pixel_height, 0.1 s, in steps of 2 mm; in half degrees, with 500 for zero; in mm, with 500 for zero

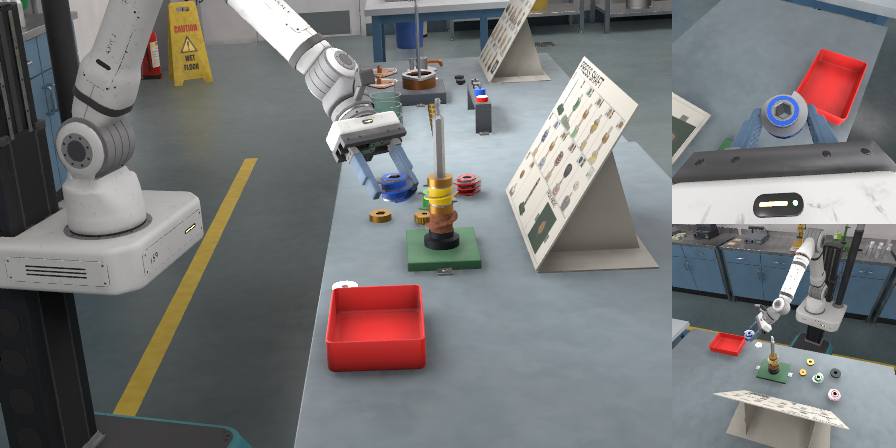R 58 433 1383, 37 64 -67, -88 0 -48, 55. Camera 1383, -2 33 94, 100 7 0

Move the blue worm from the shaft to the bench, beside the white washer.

R393220447500500500488
